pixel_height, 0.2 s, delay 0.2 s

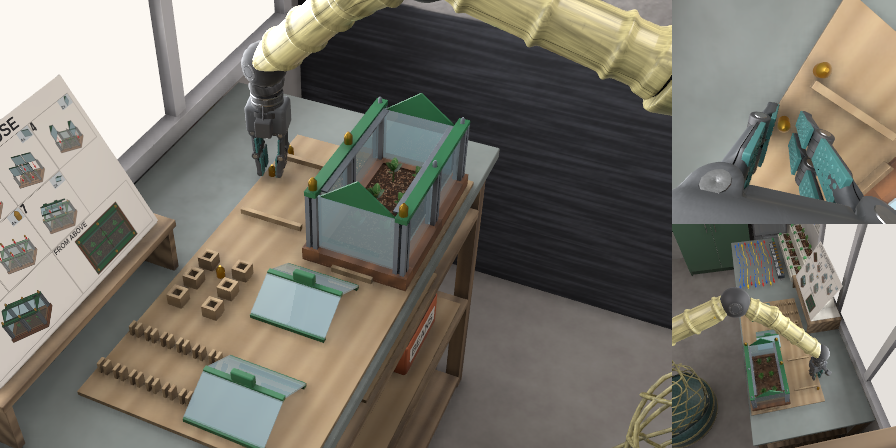R -139 1148 1536, 0 100 0, 98 0 -18, 25. Camera 1188, 0 65 76, 100 1 0

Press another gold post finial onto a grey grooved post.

R271165030500500500500
